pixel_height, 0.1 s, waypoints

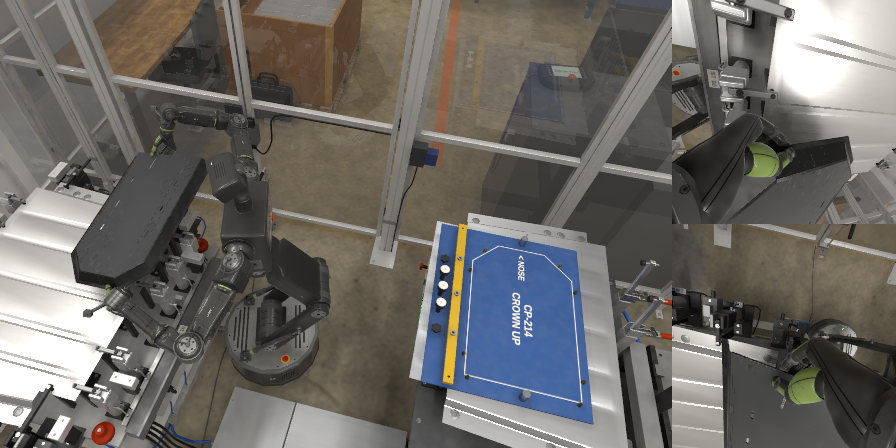R -768 1440 1518, -59 48 -64, 31 87 38, 0, tips 22 43 123, 23 56 126, 4 53 125, -12 54 118, -27 57 109. L -804 1518 899, -58 17 80, -11 -99 13, 0, tips 23 -50 121, 22 -61 126, 4 -49 125, -13 -49 122, -27 -51 109. Base. Camera 1865, 2 78 62, 100 -3 0

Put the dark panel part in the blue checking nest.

R153155426500500499500t491521490i497482492m501488493r500500501l500500500 L109284349500502500500t493483491i498522491m501506497r500500500l500499500 B500501502
